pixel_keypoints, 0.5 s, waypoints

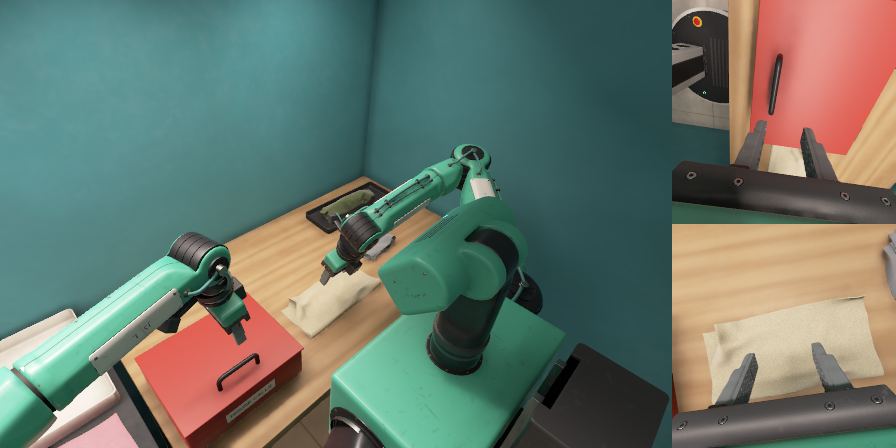R -6 134 1056, -30 56 77, 72 -40 56, 62. L -199 204 757, 6 72 69, -69 -47 55, 40. Base. Camera 841, 3 -79 -61

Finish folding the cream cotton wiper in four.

R510574547486613544506590543 L380601500 B500500500
